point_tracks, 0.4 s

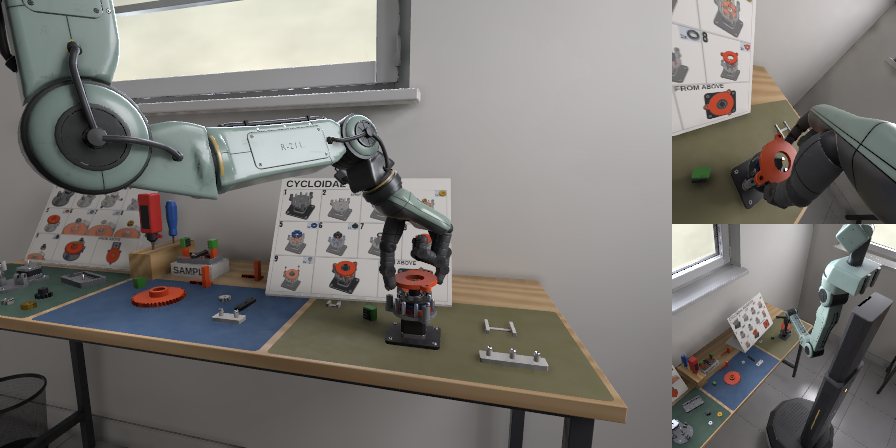R 138 94 677, 1 99 17, 97 -5 23, 47, tips 20 11 149, 20 99 147, 8 54 76, -13 52 67. Base. Camera 1096, -1 -99 -17
0: (416.5, 208.3, 0.657)
1: (396.7, 278.5, 0.669)
2: (432.3, 275.4, 0.684)
3: (0.020, 0.011, 0.149)
4: (0.020, 0.099, 0.147)
5: (0.008, 0.054, 0.076)
6: (-0.013, 0.052, 0.067)
base: (0.000, 0.000, 0.000)

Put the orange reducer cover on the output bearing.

0: (416.3, 215.8, 0.659)
1: (400.6, 285.2, 0.673)
2: (428.2, 282.8, 0.685)
3: (0.020, 0.027, 0.148)
4: (0.021, 0.085, 0.145)
6: (-0.013, 0.051, 0.068)
